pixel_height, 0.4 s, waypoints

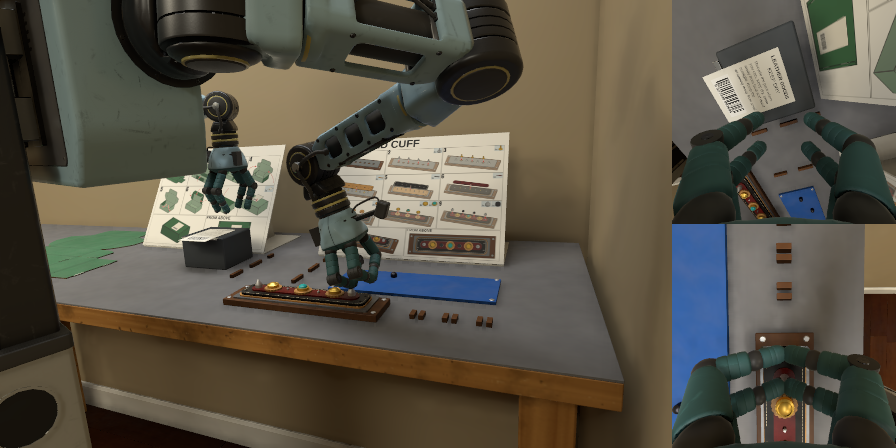R 31 254 696, 31 94 -14, -40 0 -92, 0, tips 19 -6 109, 19 6 109, -19 6 109, -19 -6 109. L -251 153 1034, 0 100 0, 69 0 73, 40, tips 19 28 131, 19 -28 131, -19 -28 131, -19 28 131. Base. Camera 293, -1 20 98, 100 6 0

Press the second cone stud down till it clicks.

R366299020500500500501t500501499i500498498m500498499r500502498 L231204141500500500501t500500500i500500500m500500500r500500500 B500500500
